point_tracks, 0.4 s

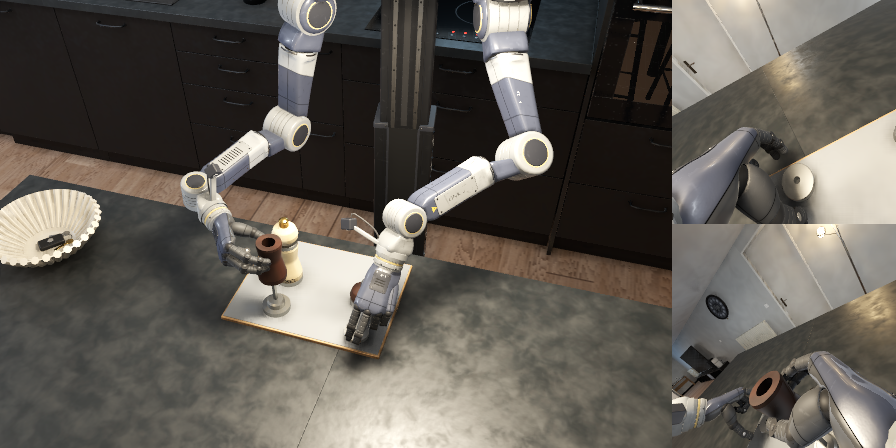R -138 63 1357, 94 35 -3, -26 63 -73, 40, tips 16 19 124, 24 75 125, 6 75 125, -10 43 55, -22 42 51. L 49 200 1362, -17 70 70, 32 -63 71, 72, tips 15 -3 124, 24 -90 126, 6 -90 125, -10 -40 66, -21 -39 60. Base. Camera 2014, -3 -75 -66
0: (212.8, 233.0, 1.361)
1: (272.2, 244.0, 1.379)
2: (262.2, 263.6, 1.335)
3: (0.016, 0.019, 0.124)
4: (0.024, 0.075, 0.125)
5: (0.006, 0.075, 0.125)
6: (-0.010, 0.043, 0.055)
7: (-0.022, 0.042, 0.051)
10: (370.9, 283.2, 1.279)
11: (365.2, 304.3, 1.395)
12: (352.2, 337.2, 1.329)
13: (0.015, -0.003, 0.124)
14: (0.024, -0.090, 0.126)
15: (0.006, -0.090, 0.125)
16: (-0.010, -0.040, 0.066)
17: (-0.021, -0.039, 0.060)
base: (0.000, 0.000, 0.000)

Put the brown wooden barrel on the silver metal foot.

0: (217.1, 254.8, 1.402)
1: (273.6, 267.8, 1.414)
2: (266.3, 282.6, 1.381)
3: (0.019, 0.053, 0.113)
4: (0.022, 0.056, 0.121)
5: (0.006, 0.058, 0.119)
7: (-0.021, 0.041, 0.051)
10: (371.0, 283.2, 1.279)
11: (365.3, 304.2, 1.395)
12: (352.2, 337.2, 1.329)
16: (-0.010, -0.040, 0.065)
